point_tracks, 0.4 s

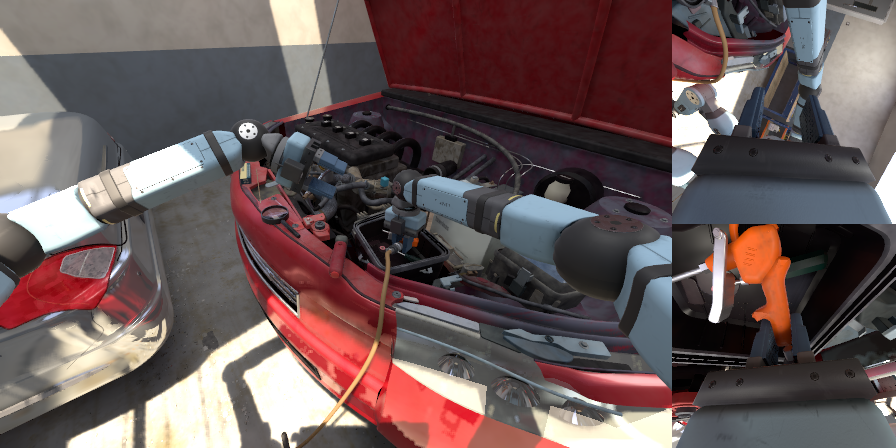R 182 57 765, 2 88 48, 76 30 -58, 19. L -4 -87 540, 91 40 9, 38 -72 -58, 46. Camera 571, 0 -81 -58
0: (405.5, 204.0, 0.708)
1: (395.0, 241.4, 0.777)
2: (407.7, 246.2, 0.754)
10: (275.7, 152.0, 0.529)
11: (339.7, 164.1, 0.520)
12: (327.0, 191.8, 0.559)

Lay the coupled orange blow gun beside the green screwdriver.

0: (403.5, 213.8, 0.726)
1: (396.7, 250.6, 0.789)
2: (403.2, 253.2, 0.777)
10: (275.5, 151.9, 0.528)
11: (339.7, 163.9, 0.520)
12: (326.9, 191.7, 0.558)
